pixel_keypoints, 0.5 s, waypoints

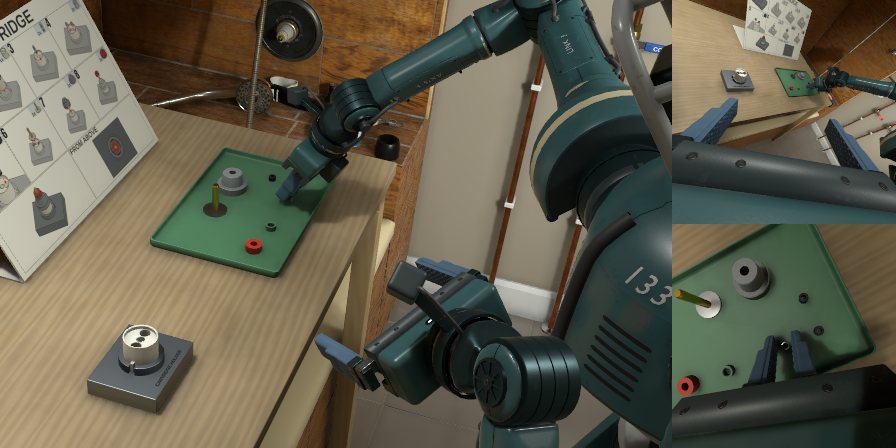R -74 -56 1549, -49 55 67, 49 -46 74, 19. L 40 76 891, -47 -17 86, 77 -55 31, 110. Base. Camera 870, 9 -82 -57

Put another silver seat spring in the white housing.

R489377500448452503457440497 B500500500
